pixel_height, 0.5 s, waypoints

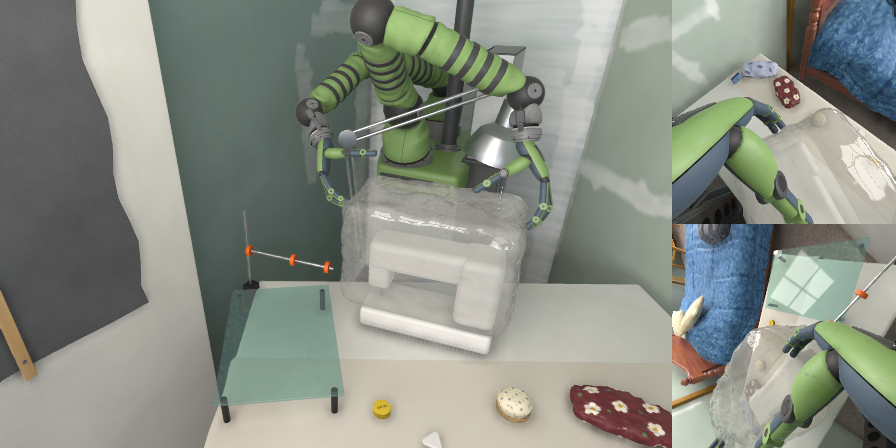R 61 411 1034, 84 21 -51, -46 78 -43, 118, tips 15 -28 141, 23 111 144, 6 111 144. L 378 428 899, -52 85 -12, -77 -41 48, 118, tips 15 28 141, 23 -110 144, 6 -110 144. Camera 806, 0 47 89, 100 0 0

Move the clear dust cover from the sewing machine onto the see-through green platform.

R362161437499498498500t500500500i500499500m500493502 L504189418500501501490t500500500i500506501m501506501
